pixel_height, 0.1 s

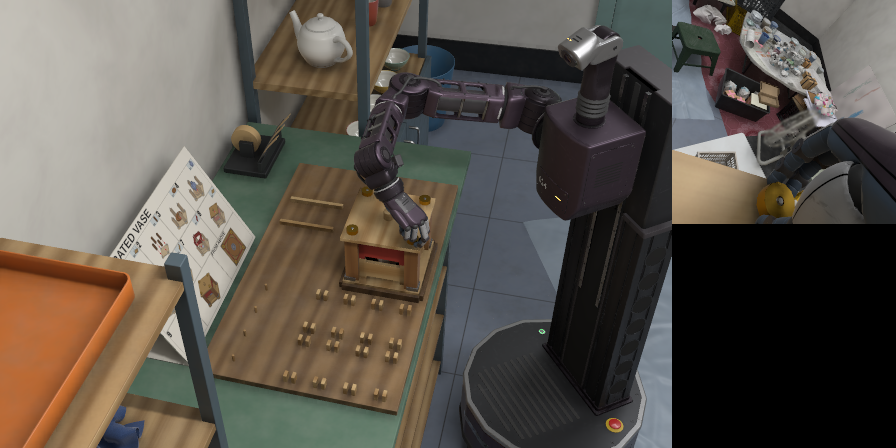R 115 1281 1374, 0 100 0, 77 0 -64, 20, tips 13 23 104, 20 55 105, 5 56 105, -8 34 54, -18 33 49. Base. Camera 1468, -3 67 74, 100 4 0

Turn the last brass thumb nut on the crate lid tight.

R411237188500520500485t500509498i499494499m500497499r500500499l501501499 B500500500
